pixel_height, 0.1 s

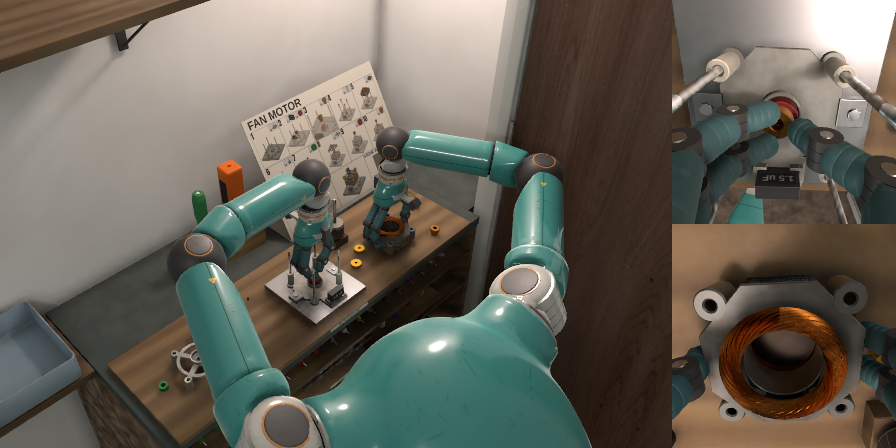R 113 998 1178, 1 100 0, -72 1 -70, 85, tips 0 -52 145, 12 51 147, -12 50 147. L -53 973 1024, 0 100 0, 71 0 70, 5, tips 0 11 145, 12 -11 146, -12 -11 146. Base. Camera 1046, -1 64 77, 100 1 0

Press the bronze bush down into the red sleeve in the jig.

R388229047500500500485t500541492i500466496m500466496 L315272060500500500506t500499500i500497502m500493504
